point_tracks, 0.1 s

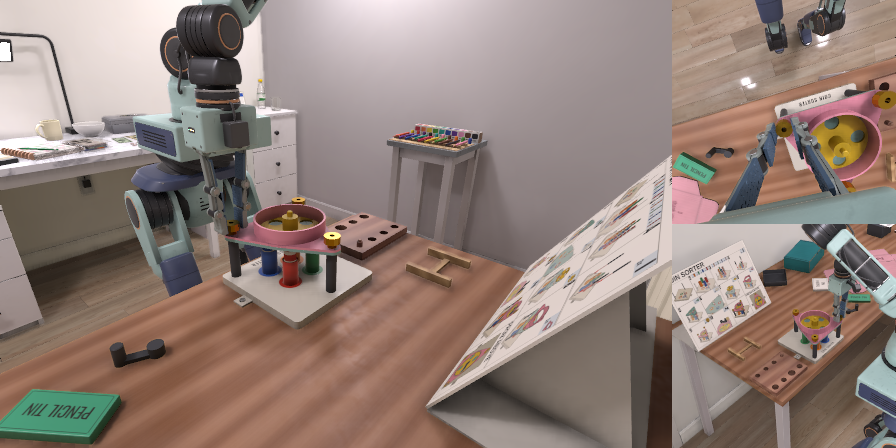R -179 -10 622, -2 91 41, 67 -29 68, 26. Base. Camera 1153, 2 -91 -40
0: (222.1, 146.4, 0.573)
1: (217.5, 220.9, 0.607)
2: (241.2, 213.3, 0.638)
base: (0.000, 0.000, 0.000)

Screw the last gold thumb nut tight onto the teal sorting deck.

0: (221.5, 146.4, 0.573)
1: (218.7, 220.0, 0.610)
2: (238.2, 214.3, 0.634)
